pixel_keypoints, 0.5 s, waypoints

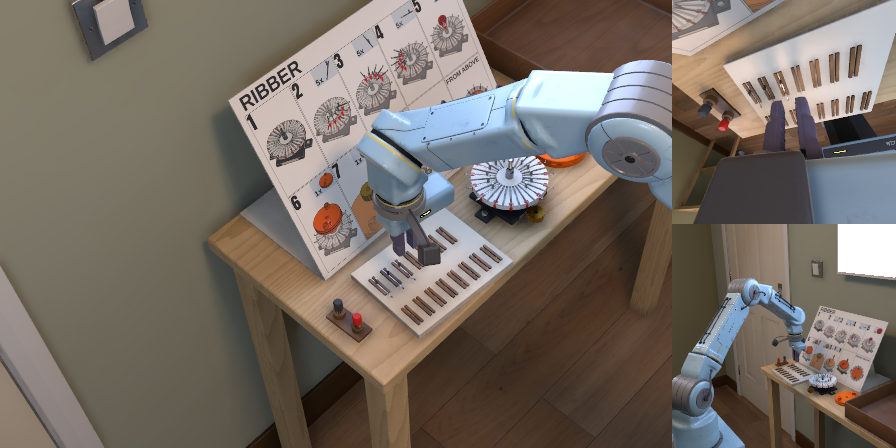R 92 29 1351, 9 63 77, 82 -48 30, 12. Camera 1887, -8 -64 -77

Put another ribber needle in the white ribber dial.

R560470520556562517572544519
